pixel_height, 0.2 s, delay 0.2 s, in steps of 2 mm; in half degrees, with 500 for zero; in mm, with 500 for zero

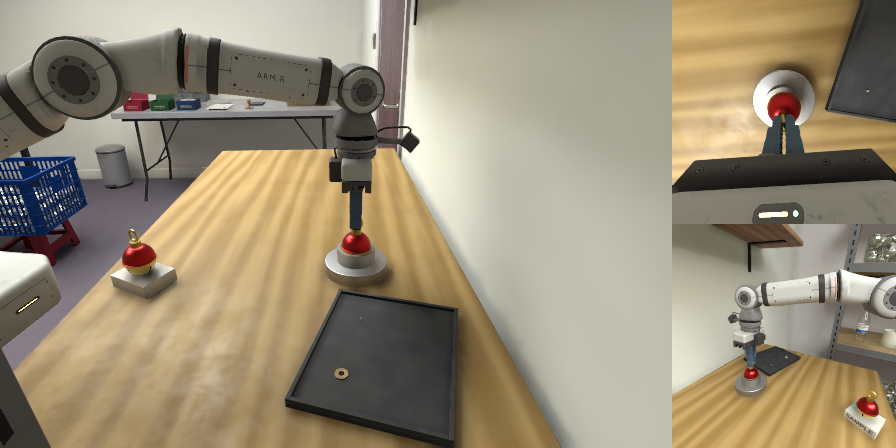R 31 297 634, -1 100 1, -3 1 -100, 4. Camera 1272, -1 43 90, 100 1 0

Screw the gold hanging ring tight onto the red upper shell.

R354222485500537500496
